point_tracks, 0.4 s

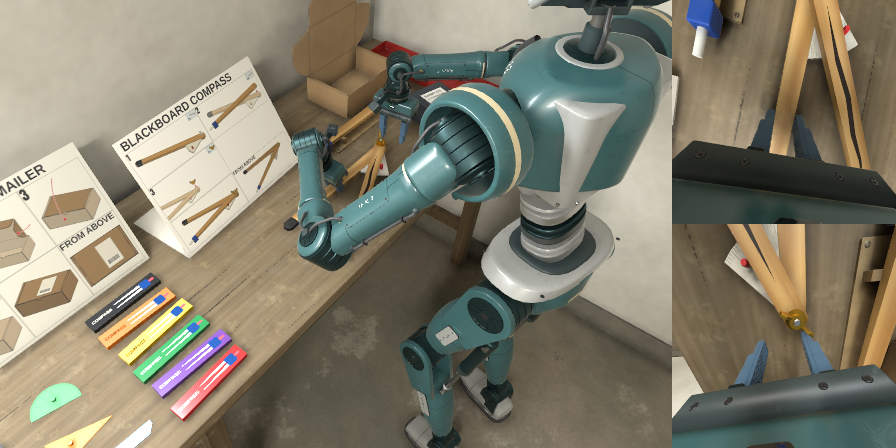R 155 -243 1483, 0 68 73, -86 -38 35, 47. L -5 -102 1392, 27 37 89, 77 47 -43, 26. Base. Camera 976, 0 -68 -74
0: (395.3, 96.5, 1.396)
1: (402.8, 138.0, 1.472)
2: (380.8, 130.1, 1.495)
10: (319.2, 161.3, 1.285)
11: (339.9, 187.3, 1.382)
12: (326.2, 179.4, 1.401)
base: (0.000, 0.000, 0.000)

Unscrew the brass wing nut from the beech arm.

0: (384.1, 104.7, 1.370)
1: (391.7, 147.3, 1.444)
2: (370.8, 137.5, 1.472)
10: (319.6, 163.8, 1.291)
11: (336.2, 187.7, 1.393)
12: (330.2, 184.3, 1.401)
